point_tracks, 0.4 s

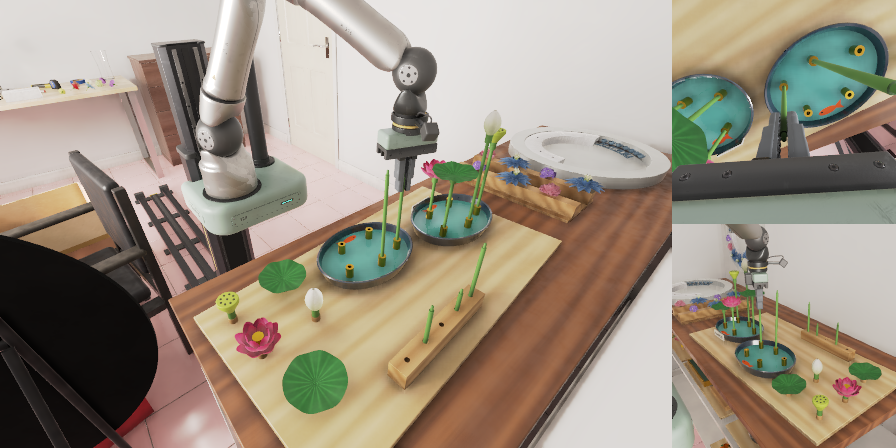R 143 -84 707, 2 82 57, -95 19 -24, 7. Camera 532, -3 -82 -56
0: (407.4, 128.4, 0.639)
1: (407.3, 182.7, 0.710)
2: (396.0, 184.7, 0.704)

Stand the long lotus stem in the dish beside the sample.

0: (407.4, 128.4, 0.639)
1: (414.3, 181.5, 0.714)
2: (388.9, 186.0, 0.699)
